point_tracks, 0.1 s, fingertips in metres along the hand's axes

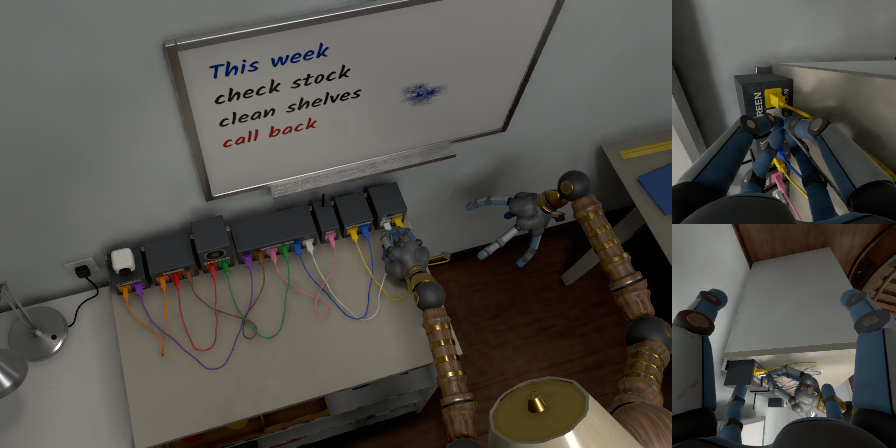R 463 29 1892, -53 45 72, -51 50 -70, 195, tips 0 -110 179, 109 0 179, 0 109 179, -109 0 179. L 164 36 1928, -28 -54 79, 74 40 53, 5, tips 0 12 180, 13 0 179, -1 -12 179, -13 1 180. Base. Camera 1755, 4 -47 -88
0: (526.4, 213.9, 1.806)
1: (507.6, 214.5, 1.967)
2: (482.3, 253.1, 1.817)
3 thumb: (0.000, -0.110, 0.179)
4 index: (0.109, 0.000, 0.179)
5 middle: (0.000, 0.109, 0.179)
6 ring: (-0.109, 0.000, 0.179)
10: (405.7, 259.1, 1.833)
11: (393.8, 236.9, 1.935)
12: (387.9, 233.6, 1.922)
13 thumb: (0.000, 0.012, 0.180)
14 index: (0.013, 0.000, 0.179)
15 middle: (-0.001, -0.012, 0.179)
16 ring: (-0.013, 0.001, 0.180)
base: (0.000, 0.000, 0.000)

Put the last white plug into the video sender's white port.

0: (526.2, 213.8, 1.807)
1: (507.5, 214.4, 1.968)
2: (482.2, 253.0, 1.817)
10: (404.2, 256.6, 1.838)
11: (391.8, 234.2, 1.938)
12: (387.0, 231.5, 1.927)
13 thumb: (0.000, 0.004, 0.176)
14 index: (0.003, 0.000, 0.174)
15 middle: (0.000, -0.003, 0.174)
16 ring: (-0.001, 0.000, 0.175)
